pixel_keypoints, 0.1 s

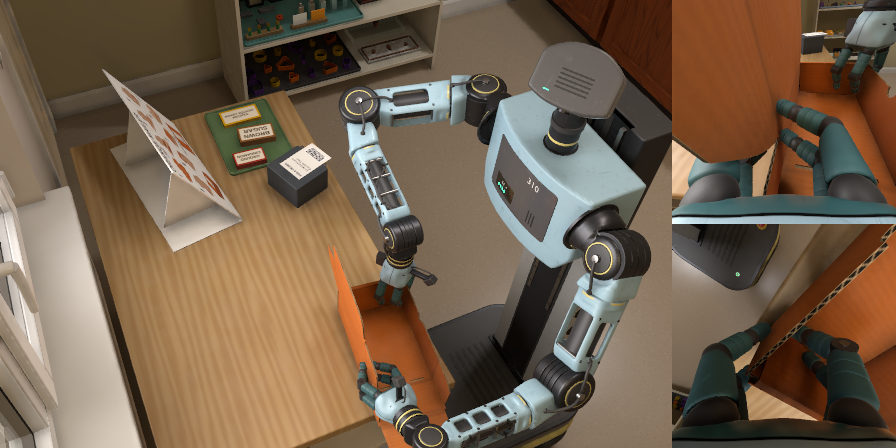R 136 164 1736, -3 65 76, -50 65 -58, 17, tips 19 -21 131, 19 12 130, -19 29 131, -19 -19 131. L 72 305 1552, -47 -51 72, 88 -32 35, 0, tips 19 -1 127, 19 -14 130, -19 -10 132, -19 2 128. Base. Camera 1477, 1 -63 -77

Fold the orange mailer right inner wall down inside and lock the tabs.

R563552503559598498555606503t500516494i500483490m500473491r500524488 L564779504537718504529724504t499487491i500531481m500534476r500476484 B500500500
